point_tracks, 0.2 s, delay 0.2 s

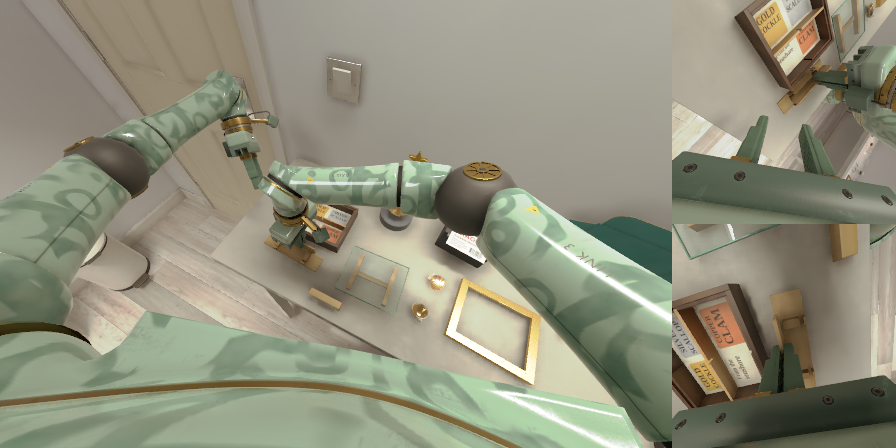R -92 45 572, -1 54 84, -49 73 -48, 3. L -200 -107 582, 26 91 34, 14 31 -94, 40. Base. Camera 552, 0 -55 -84
0: (292.1, 213.7, 0.471)
1: (301.6, 237.4, 0.577)
2: (296.5, 244.3, 0.566)
10: (239.6, 133.6, 0.541)
11: (255.9, 183.3, 0.553)
12: (260.1, 180.2, 0.610)
base: (0.000, 0.000, 0.000)

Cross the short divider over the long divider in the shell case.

0: (319.4, 215.5, 0.435)
1: (313.3, 232.7, 0.547)
2: (309.9, 239.7, 0.538)
10: (239.9, 134.0, 0.541)
11: (256.5, 183.5, 0.552)
12: (260.5, 180.6, 0.609)
